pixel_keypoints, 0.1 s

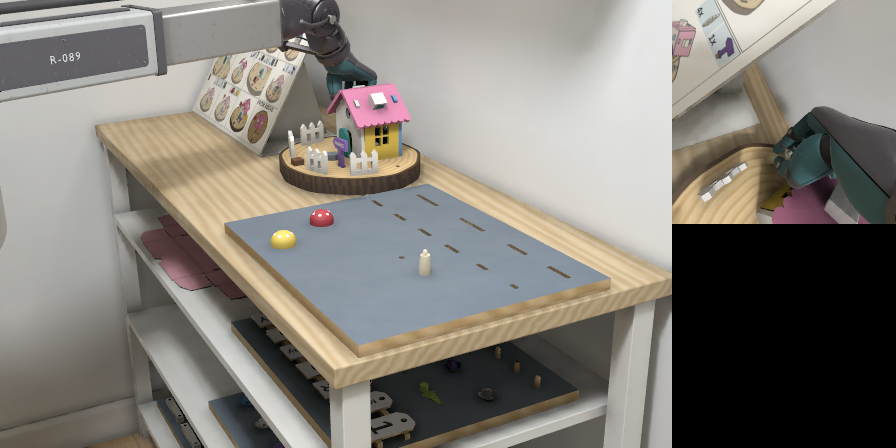R 23 -199 1726, 5 96 28, 56 -26 79, 2, tips 14 41 120, 24 56 122, 5 60 124, -8 29 64, -17 31 56. Base. Camera 505, -3 -93 -36

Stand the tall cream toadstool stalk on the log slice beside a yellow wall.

R509252502509348502513346500t501519491i498495498m500487494r500500499l501500501 B500500500
